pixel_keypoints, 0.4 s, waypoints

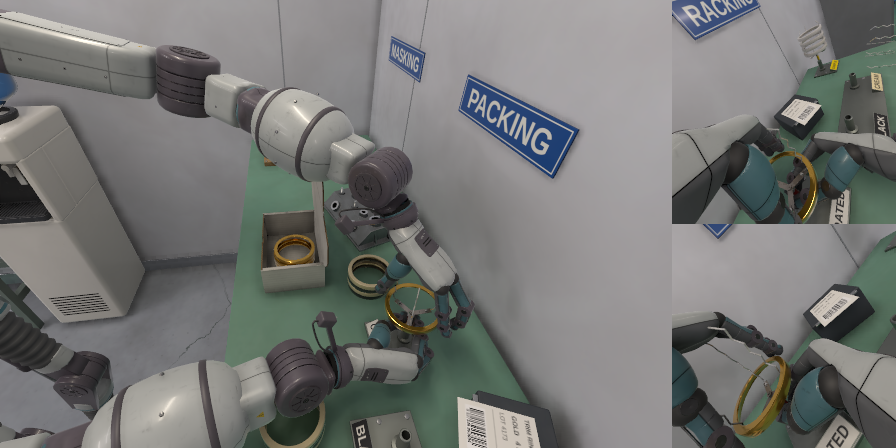R 143 196 610, 46 -33 82, 84 47 -28, 5, tips 22 47 153, 31 67 155, 6 78 154. L 147 153 572, -2 78 63, -79 -40 47, 119, tips 21 14 152, 30 -125 155, 5 -130 155. Base. Camera 1400, 2 -78 -62

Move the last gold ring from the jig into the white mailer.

R551711498566641497574650500t505520493i498481491m500494498 L590553501549596493608646509t500487502i500509500m501512500 B500500500
